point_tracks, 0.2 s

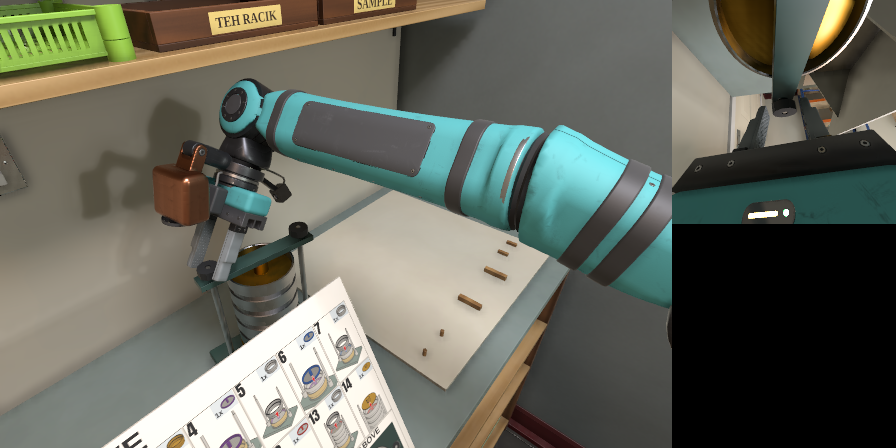R -183 60 555, -32 95 3, 83 30 -47, 44. Base. Camera 1407, -3 -83 -56
0: (233.8, 185.3, 0.551)
1: (193.0, 257.2, 0.570)
2: (223.0, 272.7, 0.540)
base: (0.000, 0.000, 0.000)

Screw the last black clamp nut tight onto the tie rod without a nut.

0: (219.5, 182.4, 0.562)
1: (187.8, 261.6, 0.562)
2: (227.5, 267.7, 0.548)
